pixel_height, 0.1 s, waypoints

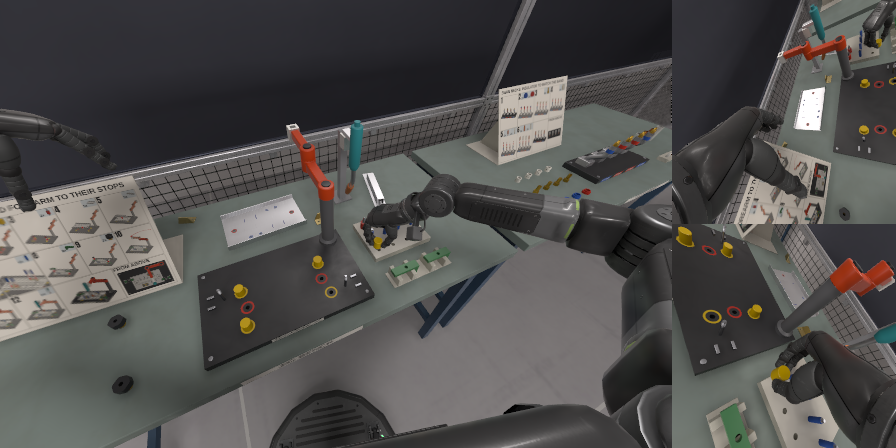R 114 520 417, 0 100 0, -88 0 47, 15, tips 16 30 124, 23 60 125, 5 60 125, -10 43 56, -22 42 51. L -428 242 317, 0 100 0, -44 0 -90, 96, tips 15 12 123, 21 -106 124, 4 -106 125, -13 -107 122, -28 -104 102. Base. Head -9 47. Camera 613, 0 73 68, 100 0 0

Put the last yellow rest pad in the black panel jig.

R352250103500508501486t502520493i498490497m500491496r500500500l501499501 L069181371500499499500 B499500500 E500499
